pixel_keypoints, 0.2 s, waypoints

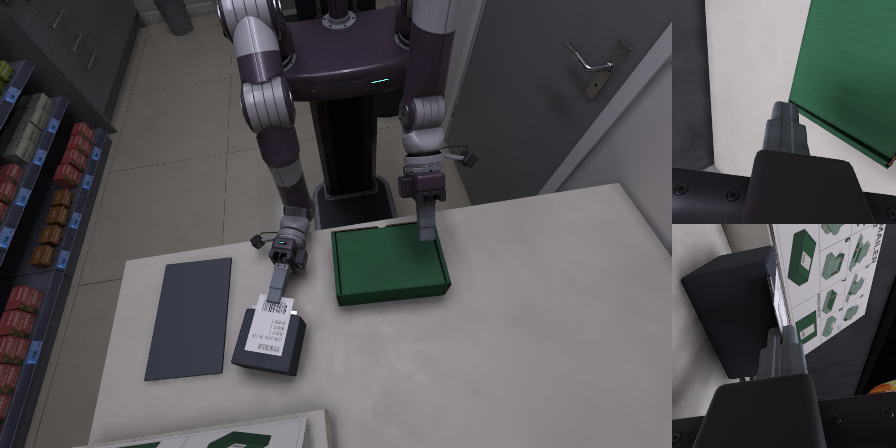R -129 157 696, -18 86 -48, -8 -50 -86, 0. L 174 19 631, 12 95 30, 0 -30 95, 0. Base. Camera 1605, -9 -49 -87

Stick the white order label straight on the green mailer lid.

R452533500440610496437608503 L586420500587509505590517496 B500500500
